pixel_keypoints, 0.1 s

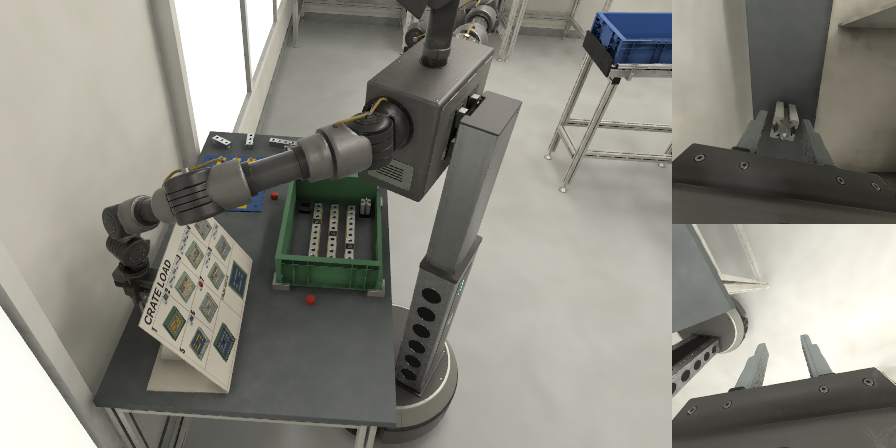R 269 -460 1947, -5 72 69, 17 -67 72, 46. L -492 204 1283, -5 73 68, 97 19 -13, 46. Base. Camera 1096, 5 -73 -68

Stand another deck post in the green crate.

R571284500 L301570500316617502307613498 B500500500
